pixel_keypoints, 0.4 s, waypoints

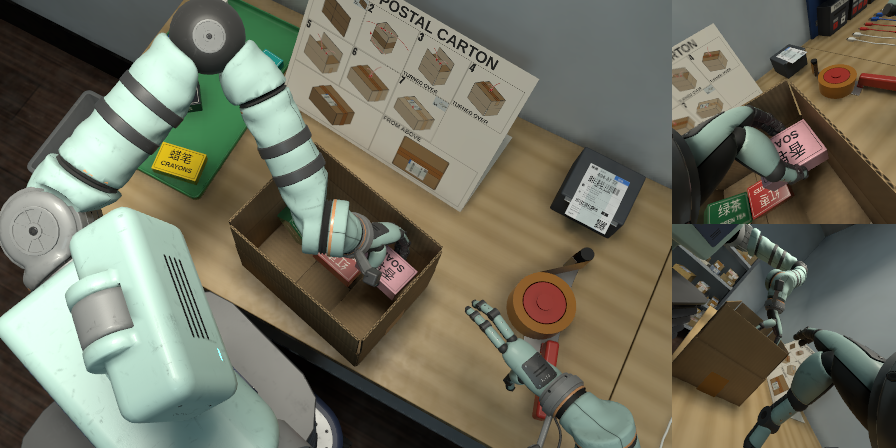R 220 177 1047, -40 -11 91, -45 -84 -30, 81, tips 13 -31 88, 18 110 90, 4 111 91. L 82 68 1131, 12 67 73, -66 61 -44, 50, tips 13 -8 105, 17 -70 105, 3 -71 105. Base. Camera 1245, 1 -35 -94

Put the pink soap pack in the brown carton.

R703717500t500500501i500500500m500499500 L541520584536604582556572575t501488499i500508499m500504499 B500500500
